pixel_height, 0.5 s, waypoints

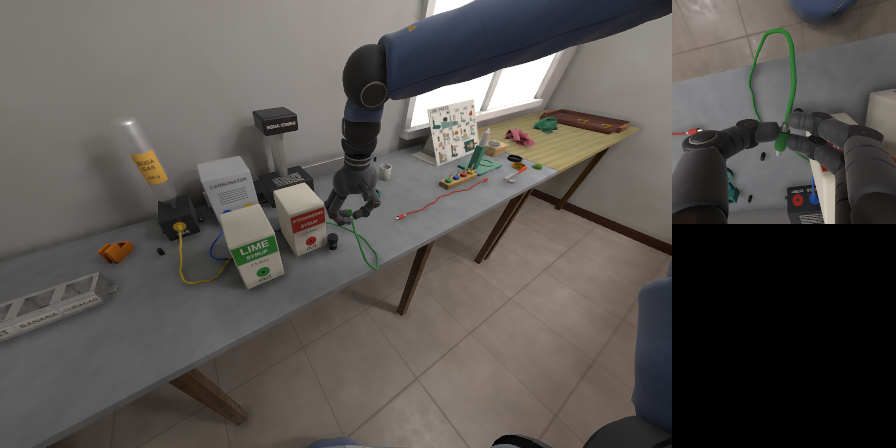R 43 404 501, -3 99 11, -96 0 -28, 7, tips 0 -16 158, 15 14 160, -15 14 161. Base. Head -5 40. Camera 568, 0 65 76, 100 0 0

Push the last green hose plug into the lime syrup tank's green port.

R298267082499474501493t500505498i500497498m500494497 B500500500
